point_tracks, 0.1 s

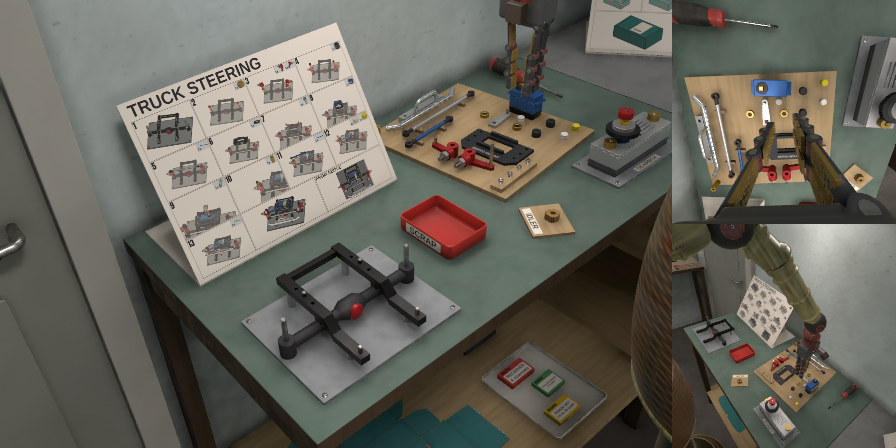R 352 -272 1341, 7 80 60, 70 39 -60, 29. Base. Camera 1621, -7 -79 -61
0: (525.9, 18.5, 1.269)
1: (509.4, 76.3, 1.356)
2: (531.4, 83.1, 1.327)
base: (0.000, 0.000, 0.000)

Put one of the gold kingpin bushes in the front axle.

0: (525.0, 36.0, 1.289)
1: (508.7, 91.8, 1.376)
2: (530.4, 98.9, 1.347)
